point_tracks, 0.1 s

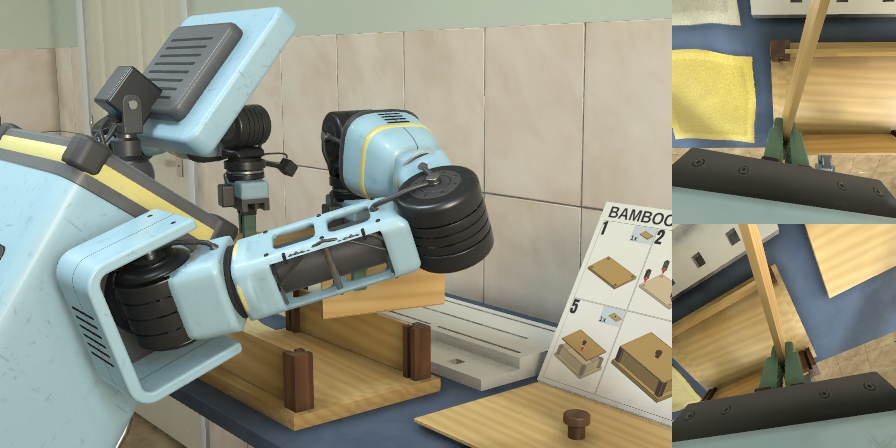R 30 81 1413, 3 99 17, 37 14 -92, 5. L -148 43 1665, 3 98 17, 37 15 -92, 5. Base. Camera 503, -2 -99 -17
0: (353.5, 196.5, 1.393)
1: (352.3, 277.9, 1.425)
2: (359.2, 281.3, 1.401)
10: (244.4, 178.0, 1.644)
11: (249.6, 250.0, 1.653)
12: (245.3, 247.4, 1.677)
base: (0.000, 0.000, 0.000)

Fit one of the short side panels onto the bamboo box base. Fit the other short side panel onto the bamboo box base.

0: (339.2, 199.8, 1.368)
1: (337.4, 283.2, 1.396)
2: (344.6, 285.8, 1.379)
10: (227.7, 180.1, 1.627)
11: (232.8, 252.5, 1.639)
12: (227.8, 250.6, 1.656)
